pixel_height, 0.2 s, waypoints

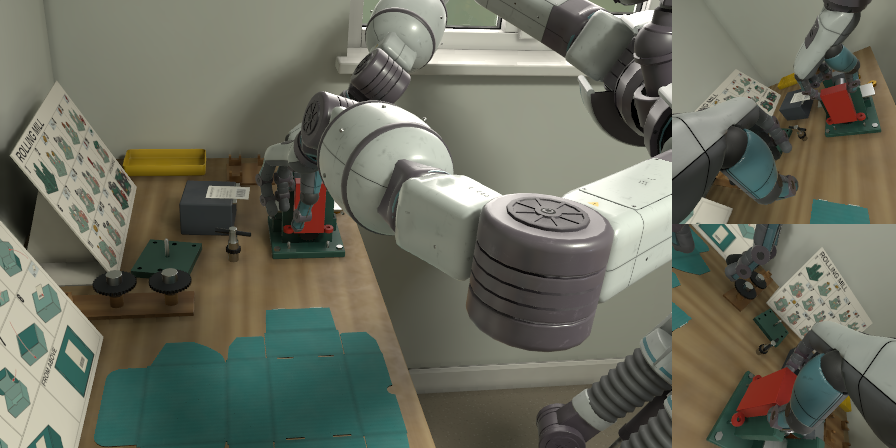R -19 593 1293, -3 97 26, -99 1 -13, 34, tips 22 21 153, 22 94 155, 8 56 78. L -52 556 1091, -8 99 11, 62 13 -77, 36, tips 21 -30 154, 33 -86 154, 9 -86 155. Base. Camera 758, 2 47 88, 100 -5 0

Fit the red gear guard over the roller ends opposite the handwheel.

R309189149500500500485t503534492i505466491m500500500 L287211202t499500499m500500500 B500500500
